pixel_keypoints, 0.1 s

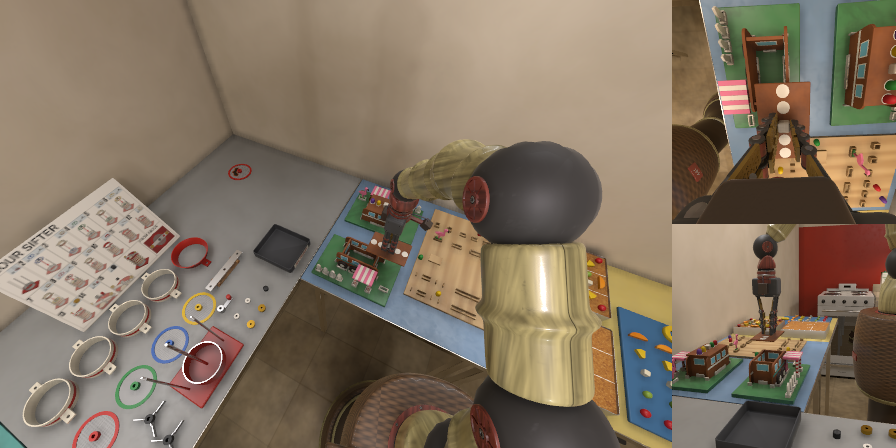R 179 68 907, 0 59 81, 45 -72 53, 19. Base. Camera 935, 0 -59 -81

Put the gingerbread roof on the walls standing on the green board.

R540495510534532512538521506 B500500500
